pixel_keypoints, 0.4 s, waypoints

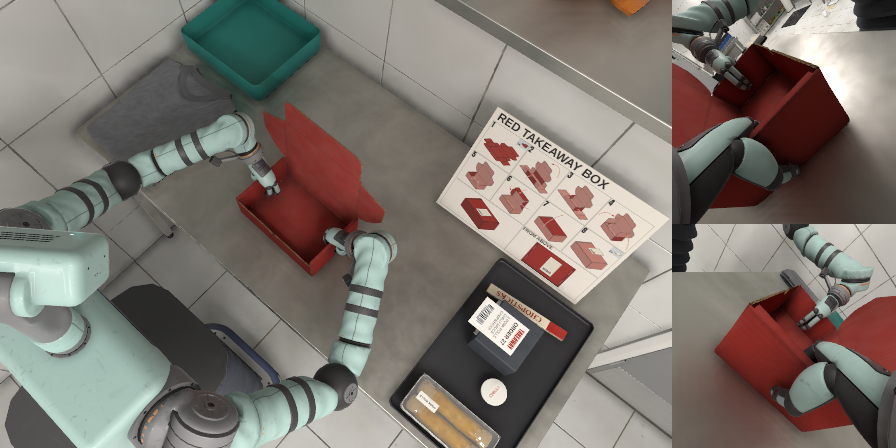R -3 61 1228, -5 36 93, -71 -67 22, 3, tips 14 33 101, 16 49 103, 4 50 103. L -185 -91 1311, -7 34 94, -76 -63 17, 4, tips 13 -31 103, 18 -47 104, 3 -49 103. Base. Camera 1185, 1 -40 -92

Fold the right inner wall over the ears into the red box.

R499513512499541511496534510t501517492i500488496m500495498 L426418504427446503432451504t503480491i499511495m500502499 B500500500
